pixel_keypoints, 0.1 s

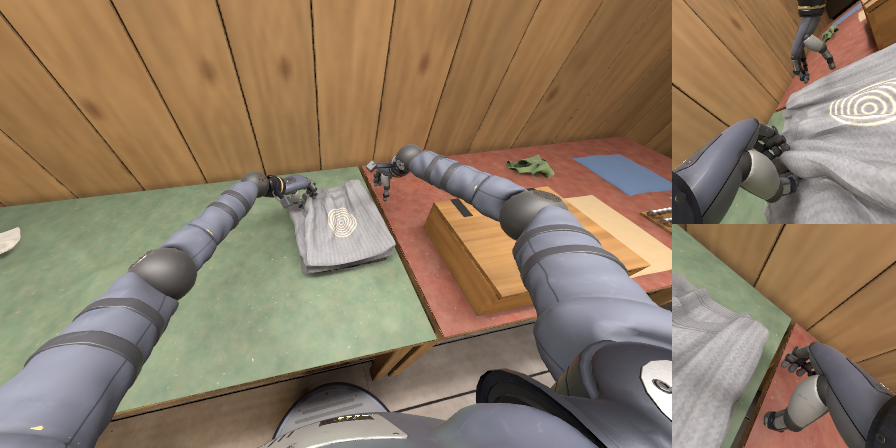R 167 -125 827, 0 67 74, -20 -73 66, 70, tips 15 4 125, 21 89 126, 4 89 125, -12 89 122, -28 91 108. L -100 -84 796, 21 47 86, -66 72 -23, 36, tips 15 -22 124, 21 -72 125, 4 -73 125, -13 -73 121, -27 -75 109. Base. Head -12 48. Camera 1407, 0 -67 -74

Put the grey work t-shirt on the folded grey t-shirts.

R549406500547458505540438496t500500500i500500500m500500500r500500500l500500500 L459431500467470501475456498t500494500i500505500m500505500r500505500l500505500 B500500500
